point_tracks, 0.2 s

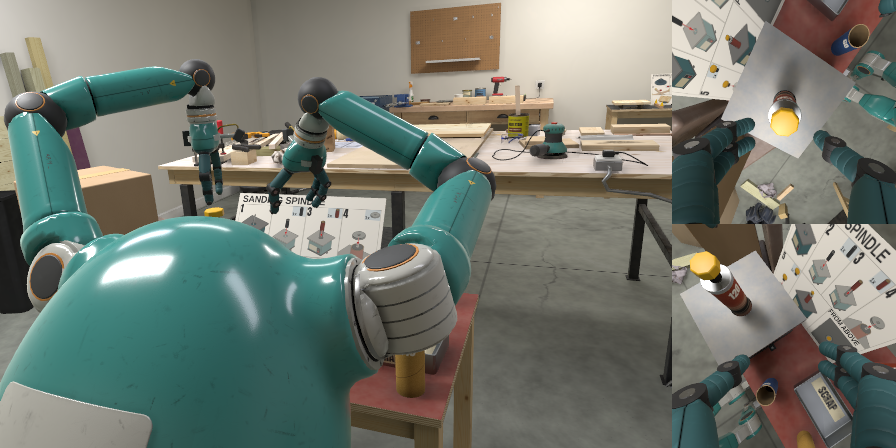R -84 -44 1052, -23 76 61, 80 -22 56, 76, tips 0 -47 146, 12 46 147, -12 46 147. L -265 -68 1098, 5 95 30, 11 29 -95, 64, tips 0 41 146, 12 -40 147, -12 -40 147. Base. Camera 1279, -6 -96 -29
0: (305.0, 151.8, 0.978)
1: (273.6, 205.9, 1.025)
2: (313.0, 196.8, 1.079)
3: (0.000, -0.047, 0.146)
4: (0.012, 0.046, 0.147)
5: (-0.012, 0.046, 0.147)
10: (203.1, 134.5, 1.062)
11: (207.8, 195.9, 1.058)
12: (212.6, 186.8, 1.138)
13: (0.000, 0.041, 0.146)
14: (0.012, -0.040, 0.147)
15: (-0.012, -0.040, 0.147)
base: (0.000, 0.000, 0.000)

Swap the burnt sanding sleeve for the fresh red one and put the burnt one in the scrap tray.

0: (305.2, 151.9, 0.978)
1: (273.6, 206.1, 1.025)
2: (313.3, 196.8, 1.079)
4: (0.012, 0.047, 0.147)
5: (-0.012, 0.047, 0.147)
10: (203.0, 134.7, 1.062)
11: (207.9, 196.1, 1.058)
12: (212.7, 186.9, 1.138)
